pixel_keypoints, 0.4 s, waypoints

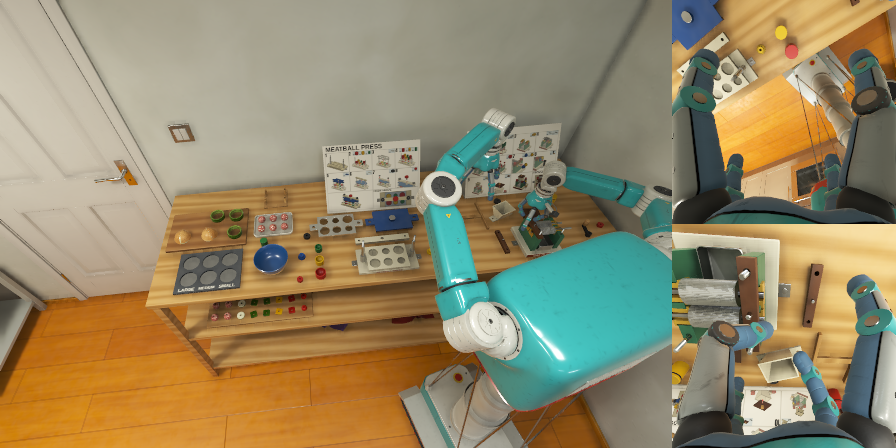R 736 -30 1367, 2 65 76, -81 -44 39, 30, tips 0 -22 123, 71 0 123, 0 21 123, -71 0 123. L 445 -133 1136, 3 65 76, 94 -27 19, 126, tips 0 73 123, 73 0 123, 0 -73 123, -73 0 123. Base. Camera 1211, -4 -65 -76

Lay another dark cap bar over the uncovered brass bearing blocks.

R694454501686492500679482503t500500500i500500500m500500500r500500499 L650391500 B500500500
